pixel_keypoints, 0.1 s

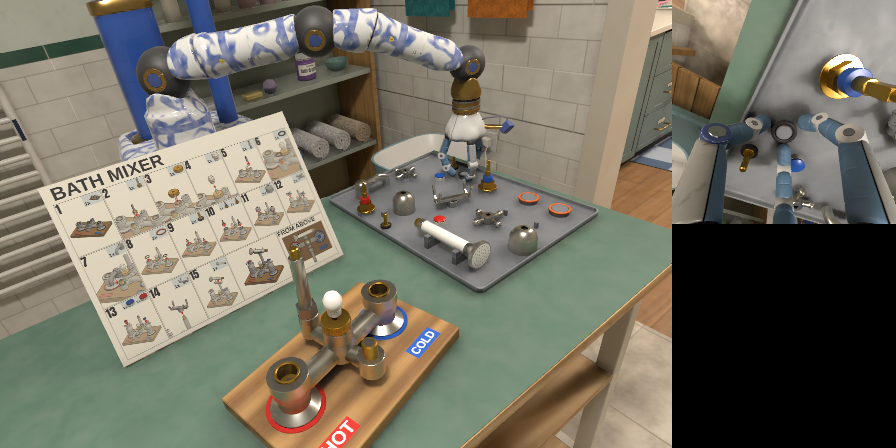R 311 -127 1043, 13 85 51, -82 39 -43, 37, tips 0 -26 147, 23 14 147, -23 13 147. Base. Camera 498, -13 -84 -52

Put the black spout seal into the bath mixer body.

R628349500633416498619426502t500504499i497498499m504498499 B500500500
